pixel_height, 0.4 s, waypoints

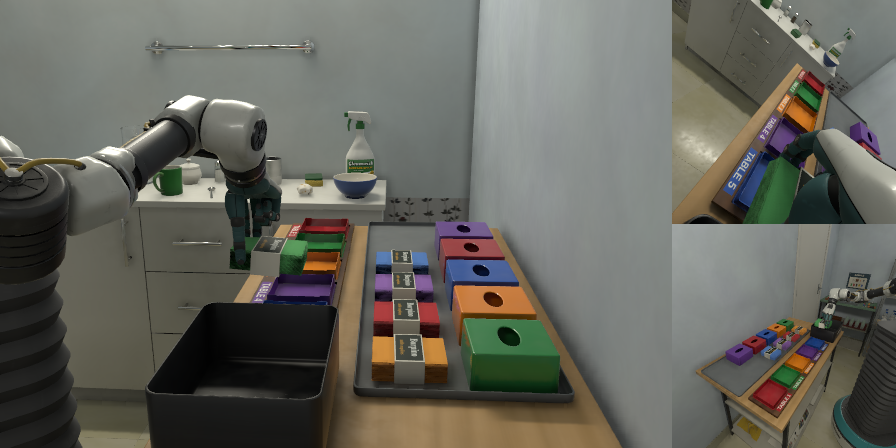R -143 305 948, 0 100 0, 5 0 100, 75, tips 15 -2 125, 24 88 125, 7 88 125, -10 43 56, -22 42 51. Base. Camera 486, 0 28 96, 100 1 0

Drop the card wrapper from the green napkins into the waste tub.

R246244181500500500486t500511501i500494500m500495500r499500500l500500500 B451465490
